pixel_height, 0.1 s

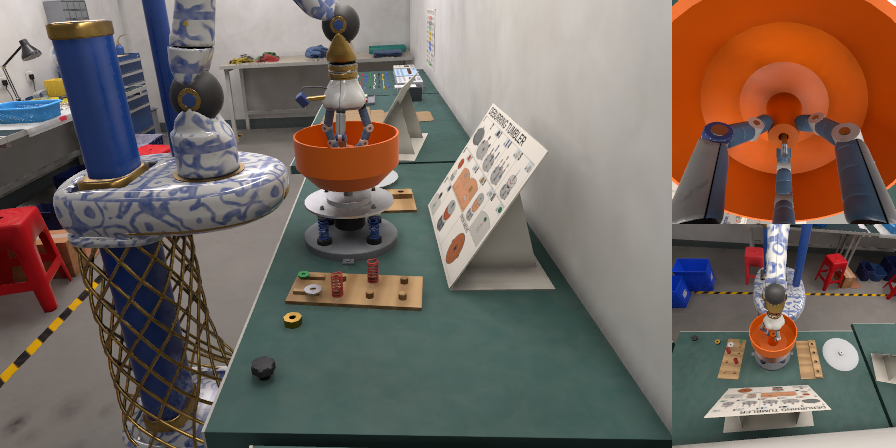R 6 289 1052, -1 100 1, 20 0 98, 30, tips 0 -23 146, 19 11 145, -20 11 146. Base. Camera 506, -2 40 91, 100 6 0

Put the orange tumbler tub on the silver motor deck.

R345150213500500500485t500526486i472481481m529480479 B500500500
